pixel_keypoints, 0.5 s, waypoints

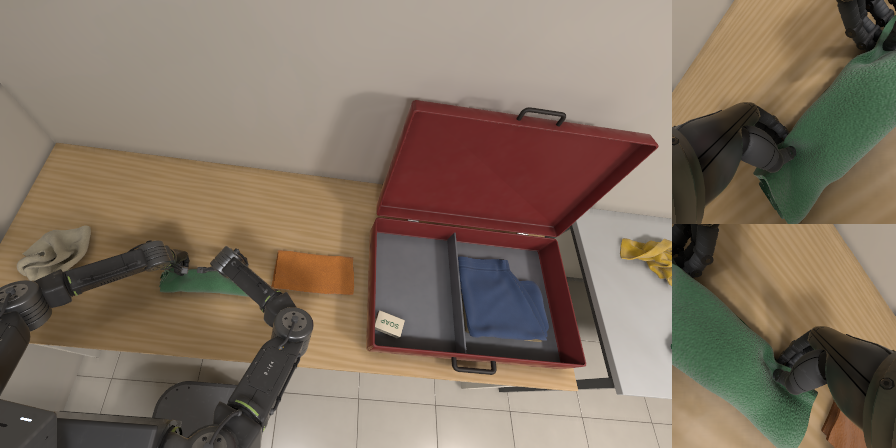R -342 173 1173, -10 75 66, -6 -66 75, 2, tips 14 36 102, 17 52 105, 4 49 104, -11 46 102, -23 47 92. L -507 158 1157, -17 74 65, -11 64 -76, 6, tips 15 -34 102, 18 -52 105, 4 -52 105, -11 -50 103, -23 -50 92. Base. Camera 1965, 12 -44 -89

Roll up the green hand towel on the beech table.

R392545471396579487397575480t503523488i500481492m500491496r500498500l500498500 L338539473343575489345569482t502476488i499518493m500510497r500503500l500503500 B500500500
